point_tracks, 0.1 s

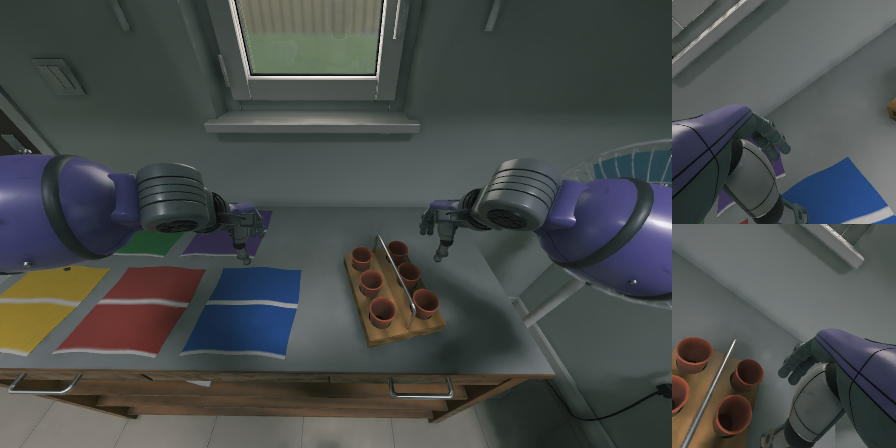R 209 40 485, 0 74 67, 1 -67 74, 61, tips 15 9 124, 23 85 125, 7 85 125, -10 40 66. L -181 45 482, 0 74 67, -1 67 -74, 61, tips 15 -8 124, 24 -84 126, 6 -85 125, -10 -40 66. Base. Head 0 42. Camera 1358, 0 -74 -67
0: (451.0, 195.6, 0.405)
1: (437.9, 255.9, 0.455)
2: (426.1, 228.5, 0.516)
3: (0.015, 0.009, 0.124)
4: (0.023, 0.085, 0.125)
5: (0.007, 0.085, 0.125)
6: (-0.010, 0.040, 0.066)
10: (233.9, 198.3, 0.401)
11: (245.0, 258.7, 0.452)
12: (256.0, 230.7, 0.512)
13: (0.015, -0.008, 0.124)
14: (0.024, -0.084, 0.126)
15: (0.006, -0.085, 0.125)
16: (-0.010, -0.040, 0.066)
base: (0.000, 0.000, 0.000)
head: (0.001, 0.734)

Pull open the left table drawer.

0: (450.5, 195.6, 0.405)
1: (437.5, 255.9, 0.455)
2: (425.8, 228.5, 0.515)
6: (-0.010, 0.040, 0.065)
10: (233.4, 198.4, 0.401)
11: (244.6, 258.9, 0.451)
12: (255.7, 230.7, 0.512)
13: (0.015, -0.009, 0.124)
14: (0.024, -0.085, 0.126)
base: (-0.011, 0.029, 0.002)
